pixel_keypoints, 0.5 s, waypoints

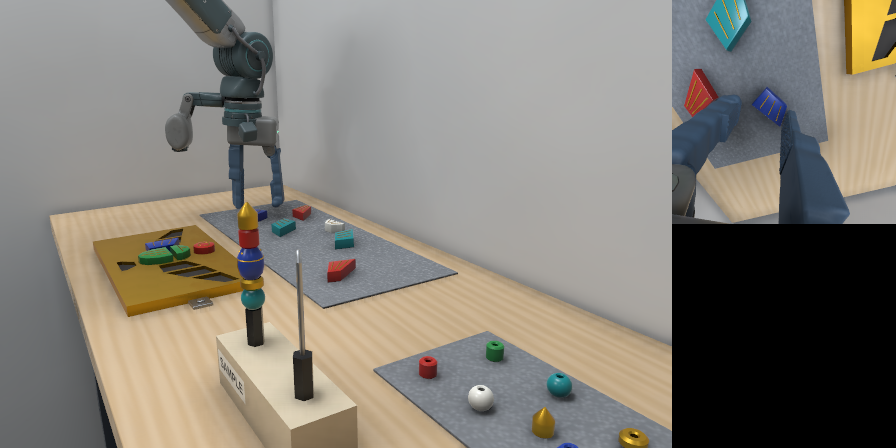R -166 -42 1004, -5 96 27, -100 -5 1, 53. Base. Camera 269, -2 -96 -28

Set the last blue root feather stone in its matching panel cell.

R406370503426471503386468504 B500500500
